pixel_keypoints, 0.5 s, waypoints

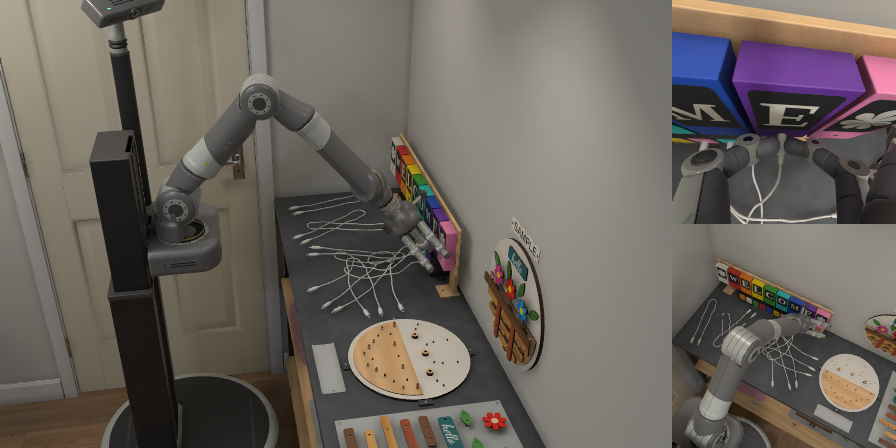R 280 62 2204, 68 63 39, 13 42 -90, 4, tips 0 -17 158, 30 126 155, 0 10 161, -30 124 157. Base. Camera 2144, -1 -86 -50

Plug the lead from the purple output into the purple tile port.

R568492498593528497594531500t500518488i500500501m500471477r500503497
